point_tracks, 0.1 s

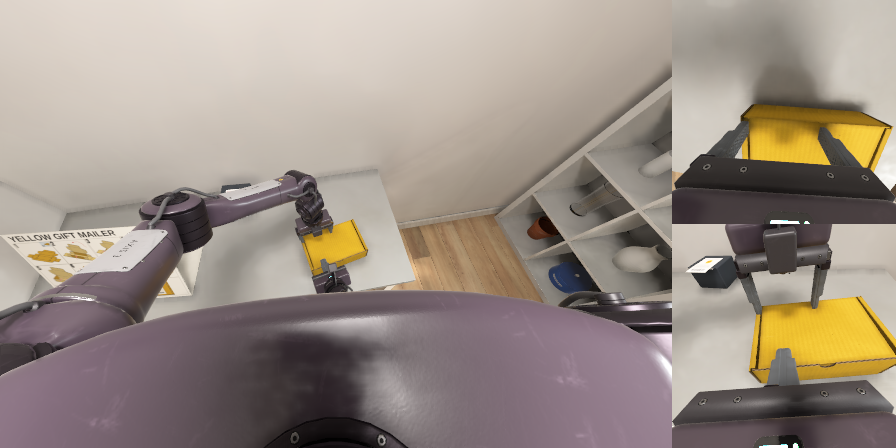R -42 137 785, -29 -42 86, 94 -31 16, 0. L -73 39 836, 1 45 89, 93 -32 15, 100. Base. Camera 841, 0 -47 -89
0: (332.7, 284.4, 0.682)
1: (320.3, 263.0, 0.784)
2: (325.7, 261.1, 0.787)
10: (311.9, 218.2, 0.729)
11: (330.3, 228.2, 0.845)
12: (300.0, 238.7, 0.827)
base: (0.000, 0.000, 0.000)

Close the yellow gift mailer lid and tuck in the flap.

0: (332.8, 284.5, 0.684)
1: (320.6, 263.3, 0.787)
2: (325.9, 261.4, 0.790)
10: (310.8, 220.1, 0.736)
11: (330.1, 229.3, 0.851)
12: (300.1, 240.3, 0.836)
